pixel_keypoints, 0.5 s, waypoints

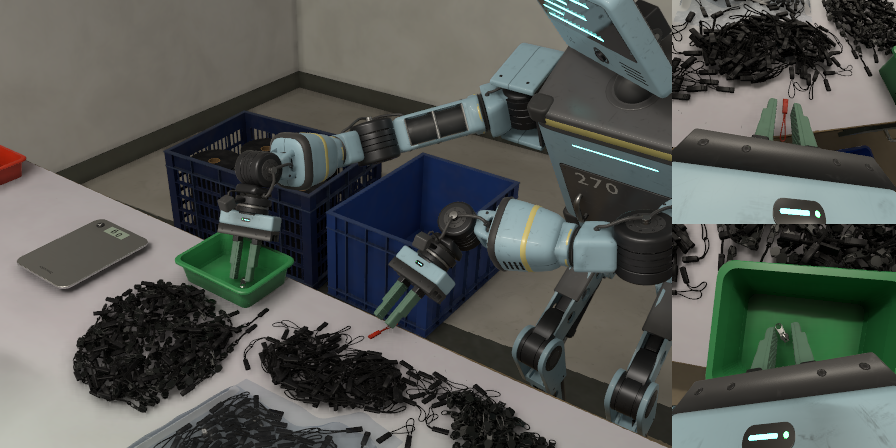R -183 98 1502, -16 99 2, -95 -16 27, 21. L 90 163 1359, -64 76 -9, -58 -41 70, 21. Camera 865, -1 -86 -51

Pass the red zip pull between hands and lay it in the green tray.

R415483500 L585572505536640506550658506
